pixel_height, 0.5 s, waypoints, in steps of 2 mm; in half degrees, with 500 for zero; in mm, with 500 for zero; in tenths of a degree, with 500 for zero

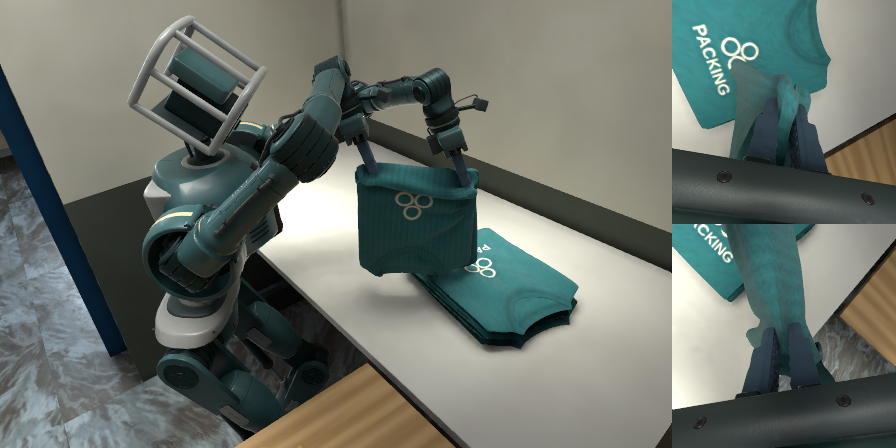R 38 461 949, 33 93 -18, -4 -17 -98, 10. L 234 501 941, 32 93 -16, -5 -16 -99, 11. Base. Camera 1640, -5 53 84, 100 9 0

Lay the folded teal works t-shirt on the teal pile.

R371166590500500500496 L463177570500500500496 B503498493
